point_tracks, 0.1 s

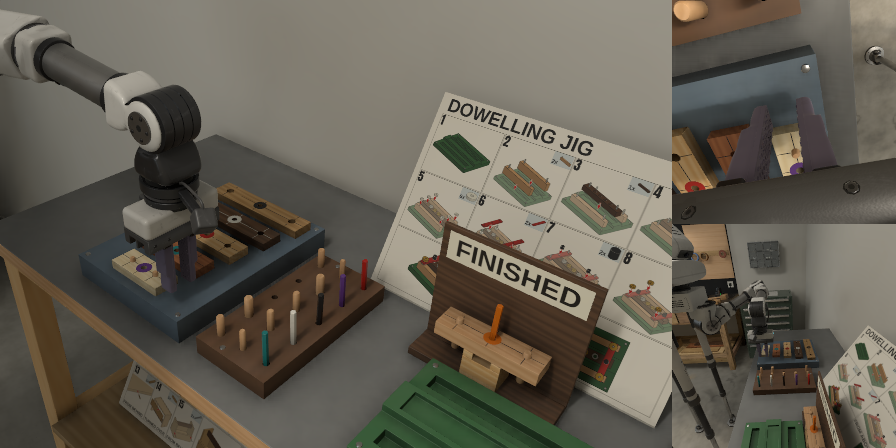R -207 69 843, -6 84 54, -62 39 -67, 21. Base. Camera 571, 5 -84 -54
0: (170.3, 197.0, 0.778)
1: (189.6, 268.5, 0.857)
2: (165.0, 282.5, 0.830)
base: (0.000, 0.000, 0.000)

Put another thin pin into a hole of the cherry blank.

0: (197.3, 209.4, 0.750)
1: (215.0, 282.3, 0.829)
2: (190.3, 297.3, 0.802)
